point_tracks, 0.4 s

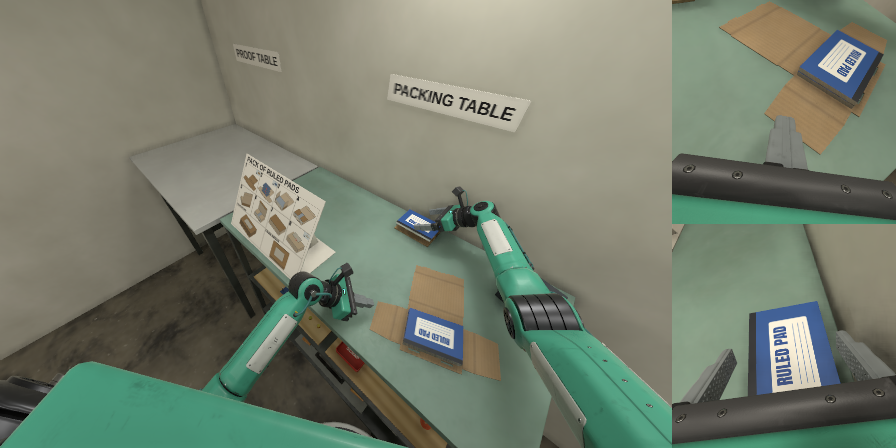R 341 -18 911, -60 4 80, 68 -50 53, 110. L 94 229 690, 81 34 48, 14 69 -71, 0. Base. Camera 1592, 0 -72 -69
0: (455.9, 216.5, 0.815)
1: (415.8, 227.0, 0.876)
2: (432.3, 210.4, 0.946)
10: (333.8, 294.0, 0.633)
11: (368.4, 305.3, 0.683)
12: (366.8, 298.9, 0.697)
base: (0.000, 0.000, 0.000)

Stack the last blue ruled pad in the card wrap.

0: (448.6, 219.3, 0.844)
1: (410.4, 229.3, 0.906)
2: (426.7, 213.0, 0.975)
10: (333.5, 293.7, 0.634)
11: (368.0, 305.0, 0.684)
12: (366.4, 298.7, 0.698)
